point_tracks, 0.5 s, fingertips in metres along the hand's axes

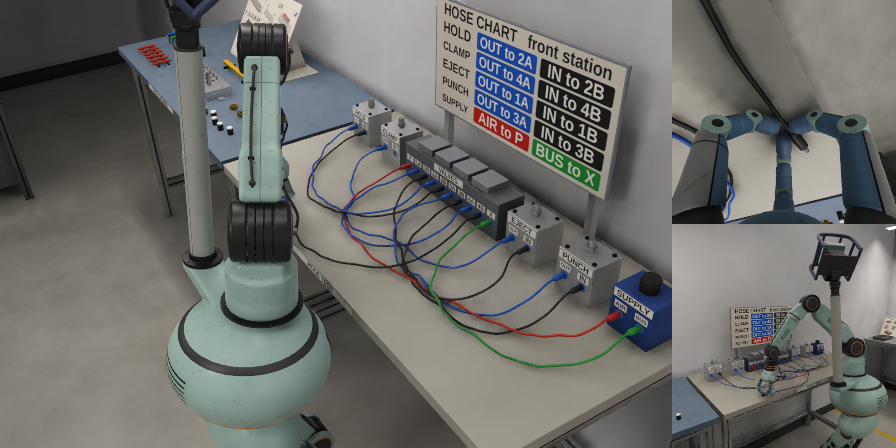R -166 -66 1913, 2 75 66, -85 -34 40, 13, tips 0 -14 132, 13 8 133, -13 7 133. Base. Camera 1004, -7 -83 -56
0: (270.7, 163.5, 1.833)
1: (279.1, 200.9, 1.906)
2: (269.1, 196.9, 1.919)
3 thumb: (0.000, -0.014, 0.132)
4 index: (0.013, 0.008, 0.133)
5 middle: (-0.013, 0.007, 0.133)
base: (0.000, 0.000, 0.000)

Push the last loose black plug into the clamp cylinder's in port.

0: (270.3, 164.0, 1.833)
1: (276.6, 200.5, 1.909)
2: (270.7, 198.2, 1.917)
3 thumb: (0.000, -0.008, 0.133)
4 index: (0.006, 0.004, 0.133)
5 middle: (-0.006, 0.004, 0.133)
